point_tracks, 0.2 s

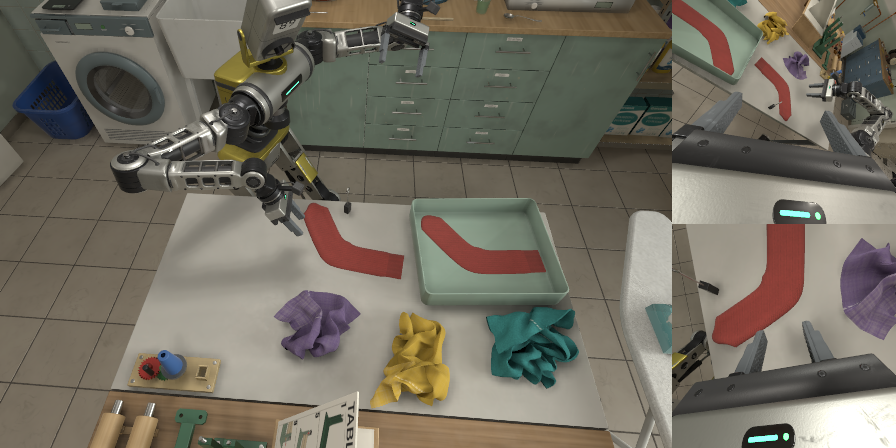R -103 -1 1138, 47 59 66, -2 76 -65, 50. L 179 -434 1121, -17 99 -2, -90 -17 -41, 110. Base. Camera 1835, -1 -60 -80
0: (273.5, 195.4, 1.058)
1: (299.1, 213.2, 1.161)
2: (297.0, 232.4, 1.115)
10: (407.7, 21.6, 1.124)
11: (380.2, 56.3, 1.095)
12: (419.7, 71.8, 1.148)
base: (0.000, 0.000, 0.000)

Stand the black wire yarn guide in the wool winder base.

0: (284.1, 188.7, 1.071)
1: (306.2, 204.2, 1.180)
2: (308.4, 222.8, 1.136)
10: (407.7, 21.6, 1.124)
11: (380.2, 56.4, 1.095)
12: (419.7, 71.8, 1.148)
